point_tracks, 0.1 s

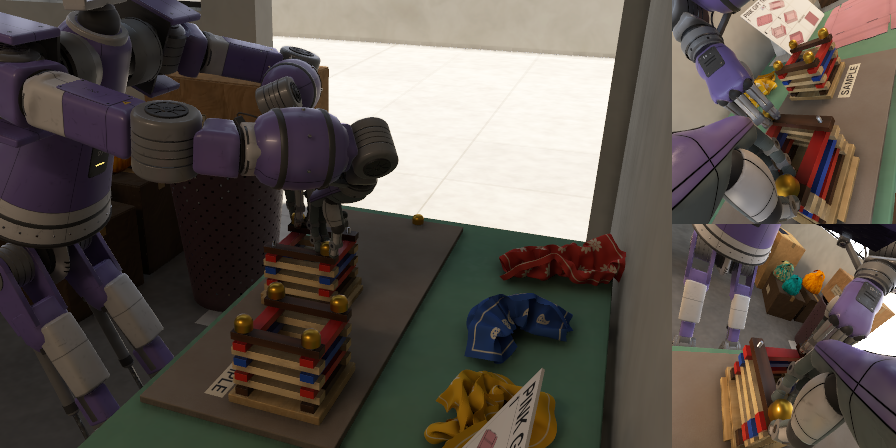R -13 38 1172, 0 92 38, -49 -33 81, 17, tips 14 32 124, 25 63 126, 6 64 125, -10 40 64. L -70 -14 1295, 0 91 41, -48 -36 80, 18, tips 15 -31 124, 24 -64 126, 6 -64 125, -10 -40 63. Base. Camera 634, 1 -92 -39
0: (327.2, 177.7, 1.126)
1: (332.8, 250.0, 1.157)
2: (322.2, 242.0, 1.187)
3: (0.014, 0.032, 0.124)
4: (0.025, 0.063, 0.126)
5: (0.006, 0.064, 0.125)
6: (-0.010, 0.040, 0.064)
10: (295.7, 153.5, 1.245)
11: (292.5, 212.0, 1.310)
12: (301.4, 219.2, 1.280)
13: (0.015, -0.031, 0.124)
14: (0.024, -0.064, 0.126)
15: (0.006, -0.064, 0.125)
16: (-0.010, -0.040, 0.063)
base: (0.000, 0.000, 0.000)

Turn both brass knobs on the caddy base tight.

0: (327.0, 178.2, 1.124)
1: (327.6, 249.0, 1.160)
2: (326.8, 243.4, 1.181)
3: (0.018, 0.058, 0.114)
4: (0.021, 0.047, 0.120)
5: (0.006, 0.051, 0.119)
6: (-0.010, 0.040, 0.061)
10: (295.5, 153.3, 1.247)
11: (296.6, 213.0, 1.306)
12: (296.7, 217.8, 1.285)
13: (0.018, -0.055, 0.114)
14: (0.021, -0.048, 0.121)
15: (0.006, -0.051, 0.120)
16: (-0.010, -0.040, 0.060)
